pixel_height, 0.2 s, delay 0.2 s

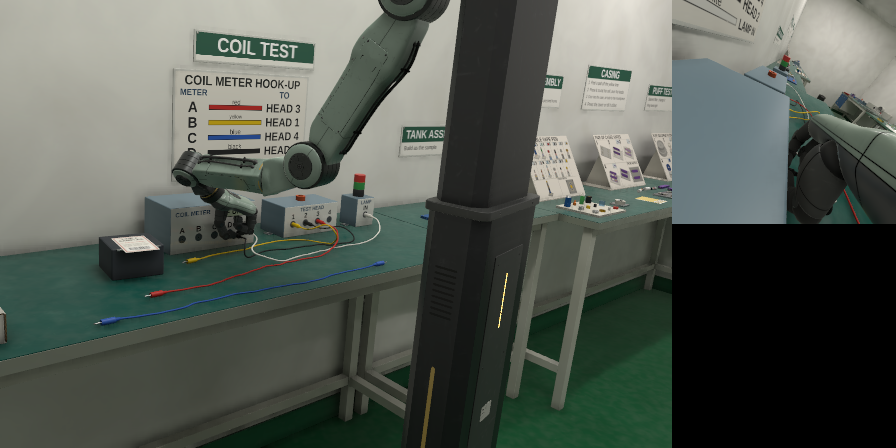R -231 476 1623, 3 98 22, 85 -14 50, 0, tips 18 44 127, 26 66 130, 8 54 76, -13 52 68. Base. Camera 510, 2 25 97, 100 -8 0

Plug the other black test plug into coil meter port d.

R234237033500500500501t505515492i501484490m500500500r500500500 B500500500
